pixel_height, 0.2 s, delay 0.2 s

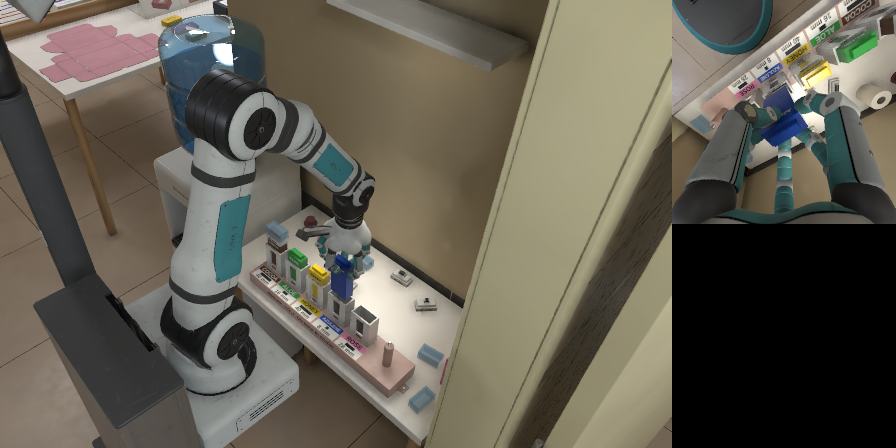R 44 953 901, -4 100 9, 66 -4 75, 21, tips 0 -19 147, 32 -10 146, 11 16 145, -9 14 147, -29 -9 146. Base. Camera 1185, 2 68 74, 100 -3 0

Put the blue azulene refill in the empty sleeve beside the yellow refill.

R343268215502500502485t500515492i482504493m497489495r505482490l516502493
